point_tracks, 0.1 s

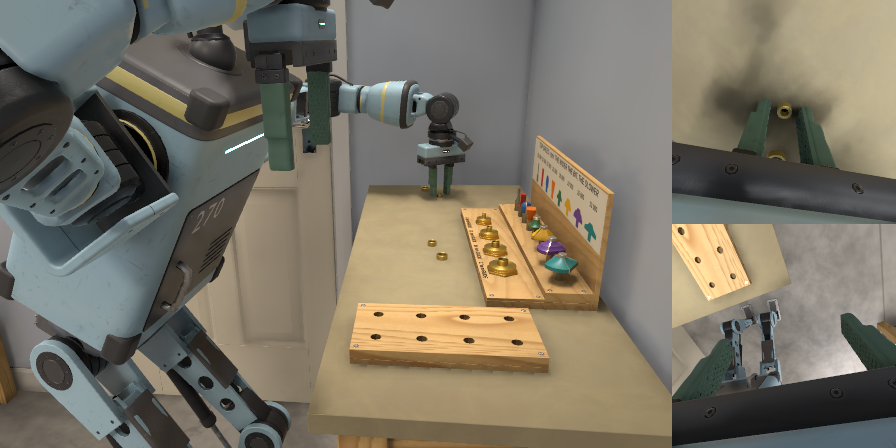R -32 -78 505, 4 94 33, -25 33 -91, 110. L 267 -86 1344, 4 94 34, -95 13 -27, 28. Base. Camera 396, -4 -94 -33
0: (293.7, 8.1, 0.465)
1: (320.6, 131.1, 0.564)
2: (278.5, 156.7, 0.445)
10: (440.6, 143.0, 1.303)
11: (430.6, 190.5, 1.337)
12: (447.4, 188.3, 1.350)
base: (0.000, 0.000, 0.000)

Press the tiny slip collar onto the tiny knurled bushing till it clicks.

0: (293.5, 8.2, 0.465)
1: (320.4, 131.3, 0.564)
2: (278.3, 157.0, 0.445)
10: (440.3, 144.6, 1.303)
11: (430.4, 192.0, 1.338)
12: (447.2, 189.8, 1.351)
